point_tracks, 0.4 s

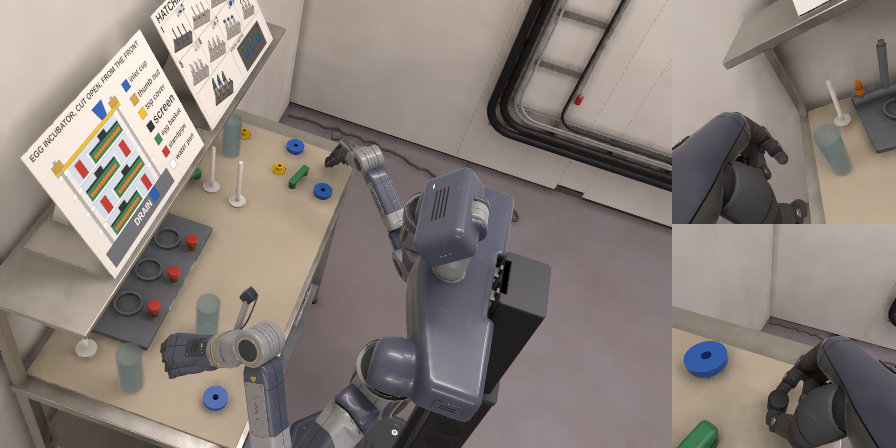R -18 -190 2093, -62 37 70, 28 -72 63, 5, tips 16 33 124, 16 63 125, 6 44 68, -10 40 61, -20 38 54. L -297 263 1350, -29 46 84, 95 22 20, 25, tips 15 -19 125, 15 -75 125, 6 -43 74, -10 -40 66, -21 -39 59. Base. Camera 2344, 17 -64 -75
0: (354.3, 142.3, 2.009)
1: (327.7, 162.8, 2.085)
2: (330.1, 157.3, 2.101)
3: (0.016, 0.033, 0.124)
4: (0.016, 0.063, 0.125)
5: (0.006, 0.044, 0.068)
6: (-0.010, 0.040, 0.061)
7: (-0.020, 0.038, 0.054)
10: (189.2, 338.3, 1.249)
11: (193.7, 360.4, 1.354)
12: (170.7, 356.2, 1.345)
13: (0.015, -0.019, 0.125)
14: (0.015, -0.075, 0.125)
15: (0.006, -0.043, 0.074)
16: (-0.010, -0.040, 0.066)
17: (-0.021, -0.039, 0.059)
base: (0.000, 0.000, 0.000)

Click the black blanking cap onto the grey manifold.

0: (340.2, 146.3, 1.966)
1: (311.4, 164.6, 2.039)
2: (313.0, 159.7, 2.051)
3: (0.018, 0.053, 0.117)
4: (0.019, 0.045, 0.118)
10: (189.0, 338.3, 1.249)
11: (193.7, 360.5, 1.354)
12: (170.4, 356.2, 1.345)
15: (0.006, -0.043, 0.073)
